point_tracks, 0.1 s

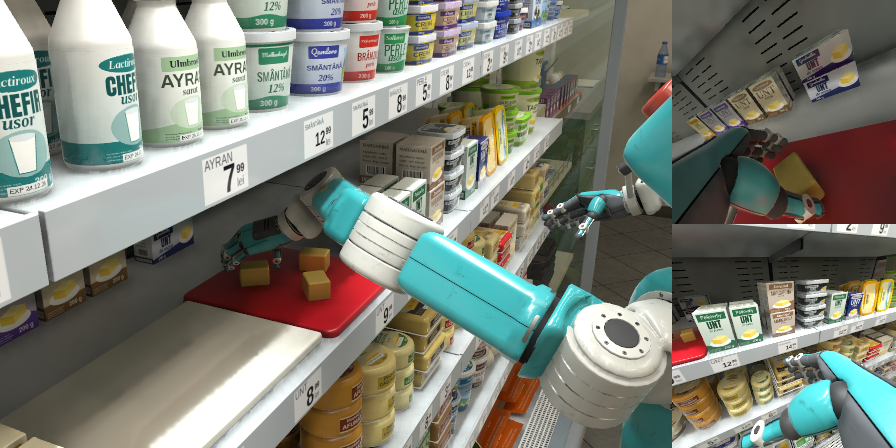R 326 3 1022, -78 63 -5, -31 -31 90, 63, tips 10 -8 81, 14 69 82, 3 70 83, -8 70 80, -19 69 68. L -115 51 980, -22 70 68, 98 13 17, 55, tips 10 2 82, 14 -63 83, 3 -63 83, -8 -63 80, -19 -64 70. Camera 421, 0 -94 -34
0: (625.5, 173.1, 1.028)
1: (580.5, 234.9, 0.984)
2: (545.6, 216.6, 1.059)
3: (0.010, -0.008, 0.081)
4: (0.014, 0.069, 0.082)
5: (0.003, 0.070, 0.083)
6: (-0.008, 0.070, 0.080)
7: (-0.019, 0.069, 0.068)
10: (264.4, 196.5, 0.899)
11: (278.4, 263.3, 0.986)
12: (224.2, 256.7, 0.973)
13: (0.010, 0.002, 0.082)
14: (0.014, -0.063, 0.083)
15: (0.003, -0.063, 0.083)
16: (-0.008, -0.063, 0.080)
17: (-0.019, -0.064, 0.070)

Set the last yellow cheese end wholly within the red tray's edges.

0: (625.6, 173.2, 1.028)
1: (580.5, 234.9, 0.985)
2: (545.6, 216.6, 1.059)
10: (267.4, 178.4, 0.890)
11: (282.0, 247.5, 0.977)
12: (227.0, 240.4, 0.965)
14: (0.014, -0.064, 0.083)
